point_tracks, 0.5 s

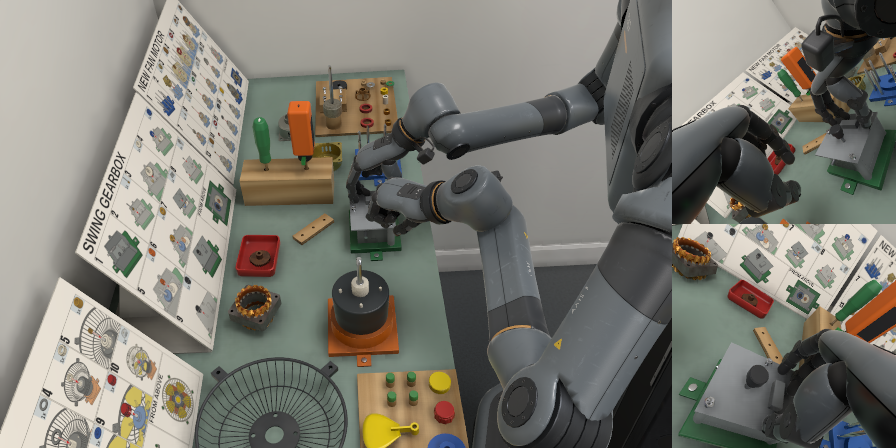R 77 -56 1274, 5 75 66, -98 -9 18, 41, tips 17 17 124, 27 84 124, 6 65 123, -13 41 62. L 93 -3 1112, -19 55 81, 78 58 -21, 9, tips 17 -29 123, 25 -64 125, 6 -44 75, -13 -40 67. Base. Camera 933, -6 -71 -70
0: (373.1, 143.4, 1.195)
1: (389.4, 195.5, 1.268)
2: (358.8, 193.0, 1.279)
3: (0.017, 0.017, 0.124)
4: (0.027, 0.084, 0.124)
5: (0.006, 0.065, 0.123)
6: (-0.013, 0.041, 0.062)
10: (409.0, 178.8, 1.015)
11: (395.7, 226.3, 1.109)
12: (382.4, 216.5, 1.115)
13: (0.017, -0.029, 0.123)
14: (0.025, -0.064, 0.125)
15: (0.006, -0.044, 0.075)
16: (-0.013, -0.040, 0.067)
base: (0.000, 0.000, 0.000)

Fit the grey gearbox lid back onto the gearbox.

0: (372.5, 136.7, 1.185)
1: (390.2, 189.7, 1.258)
2: (356.9, 187.1, 1.270)
3: (0.017, 0.016, 0.123)
4: (0.027, 0.080, 0.125)
5: (0.006, 0.080, 0.124)
6: (-0.013, 0.040, 0.067)
10: (408.8, 178.8, 1.015)
11: (395.7, 226.3, 1.109)
12: (382.2, 216.5, 1.115)
16: (-0.013, -0.040, 0.066)
